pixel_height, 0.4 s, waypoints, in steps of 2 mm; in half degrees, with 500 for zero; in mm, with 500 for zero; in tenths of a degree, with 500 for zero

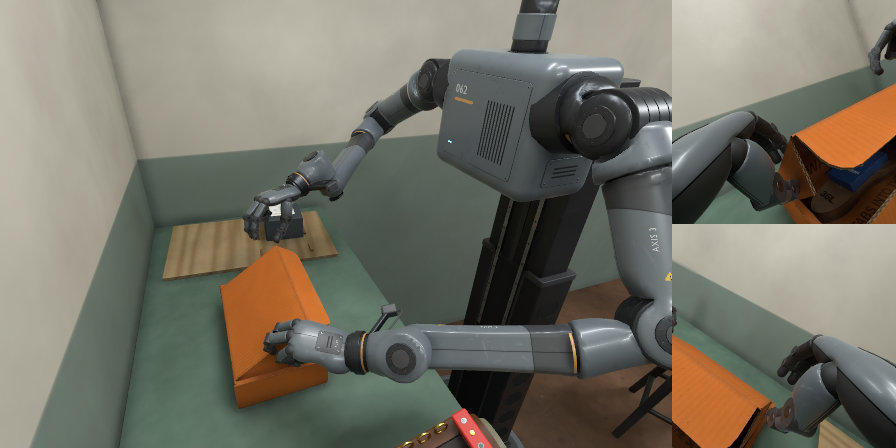R -159 450 754, -24 87 -43, -77 -44 -46, 43, tips 17 17 124, 26 77 124, 6 77 125, -13 40 67. L -77 518 469, -55 76 35, 82 57 4, 33, tips 16 -23 123, 26 -73 125, 6 -72 125, -13 -41 63. Base. Camera 1495, 1 48 87, 100 -2 0

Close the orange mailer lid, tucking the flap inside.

R283246526521517492501t500500500i500500500m500500499r500500500 L287348488500500500499t500501500i500501500m500500500r500500501 B500500500
